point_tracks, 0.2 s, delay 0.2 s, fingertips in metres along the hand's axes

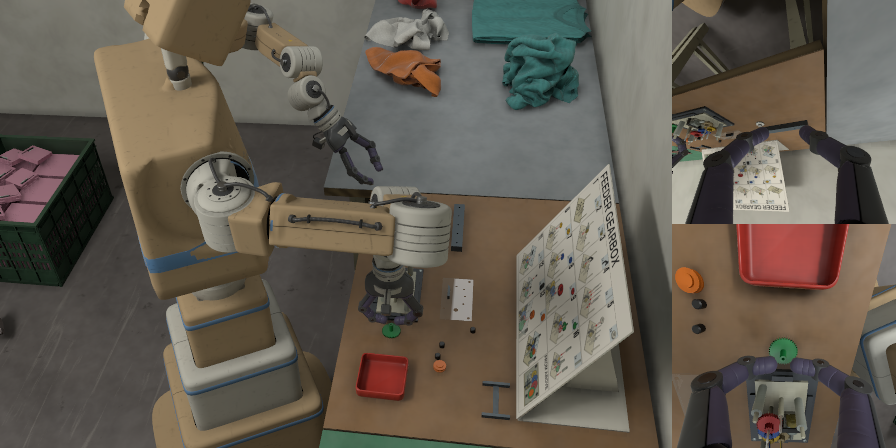R 109 198 1533, 7 74 66, -98 -6 17, 13, tips 0 -15 130, 0 14 130. L 84 -117 1764, 63 72 27, 43 -62 65, 35, tips 0 26 146, 0 -25 147. Base. Camera 1196, -7 -75 -66
0: (388.2, 280.6, 1.454)
1: (397.9, 323.1, 1.531)
2: (381.5, 321.8, 1.536)
3 thumb: (0.000, -0.015, 0.130)
4 index: (0.000, 0.014, 0.130)
10: (338.6, 132.0, 1.731)
11: (376.5, 164.8, 1.781)
12: (367.0, 178.7, 1.746)
13 thumb: (0.000, 0.026, 0.146)
14 index: (0.000, -0.025, 0.147)
base: (0.000, 0.000, 0.000)

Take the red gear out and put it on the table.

0: (394.8, 249.5, 1.461)
1: (403.6, 294.4, 1.537)
2: (387.8, 291.1, 1.546)
10: (338.5, 132.0, 1.731)
11: (376.4, 164.8, 1.781)
12: (366.9, 178.6, 1.746)
